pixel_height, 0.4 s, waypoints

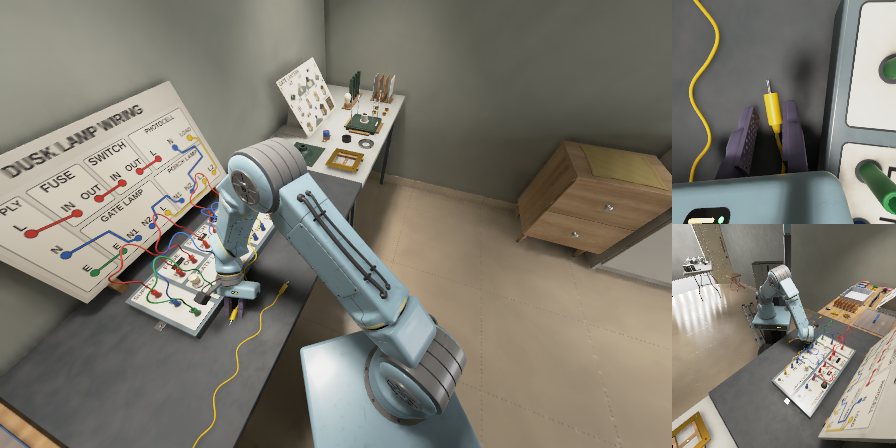R -293 662 246, -7 79 -61, -99 0 12, 26. Base. Camera 677, 0 76 65, 100 0 0

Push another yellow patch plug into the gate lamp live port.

R230310014500500500474 B500500500
